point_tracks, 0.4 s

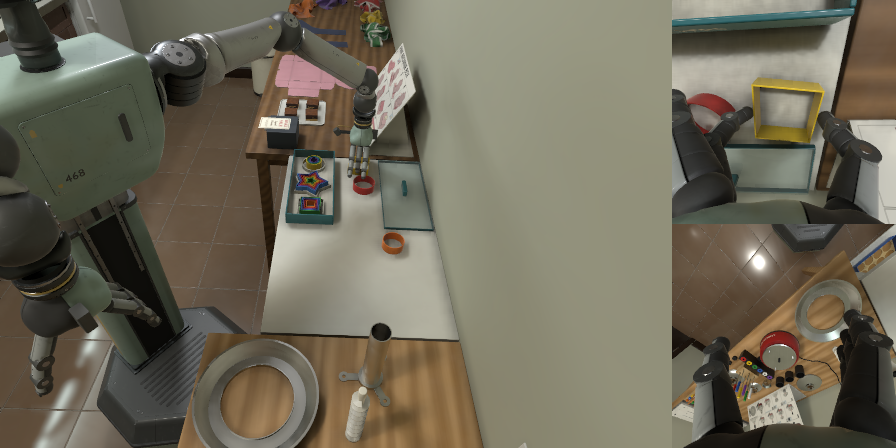R -336 170 574, -5 71 70, 62 -53 58, 126, tips 0 -75 145, 23 74 147, 0 74 147, -23 74 147. L 82 -223 1457, -5 74 68, 12 -67 73, 75, tips 0 49 145, 23 -102 129, 0 -44 147, -23 -102 129. Base. Camera 896, 5 -71 -70
0: (60.5, 293.4, 0.489)
1: (43.1, 382.9, 0.531)
2: (142.7, 309.4, 0.616)
3: (0.000, -0.075, 0.145)
4: (0.023, 0.074, 0.147)
5: (0.000, 0.074, 0.147)
6: (-0.023, 0.074, 0.147)
10: (360.9, 131.0, 1.376)
11: (358.9, 153.6, 1.492)
12: (356.7, 168.3, 1.422)
13: (0.000, 0.049, 0.145)
14: (0.023, -0.102, 0.129)
15: (0.000, -0.044, 0.147)
16: (-0.023, -0.102, 0.129)
base: (0.000, 0.000, 0.000)

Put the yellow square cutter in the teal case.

0: (60.6, 293.4, 0.489)
1: (43.3, 383.0, 0.531)
2: (142.9, 309.4, 0.616)
10: (361.4, 128.7, 1.370)
11: (359.1, 153.0, 1.479)
12: (357.3, 164.8, 1.423)
13: (0.000, 0.047, 0.145)
14: (0.023, -0.100, 0.132)
15: (0.000, -0.038, 0.147)
16: (-0.023, -0.100, 0.131)
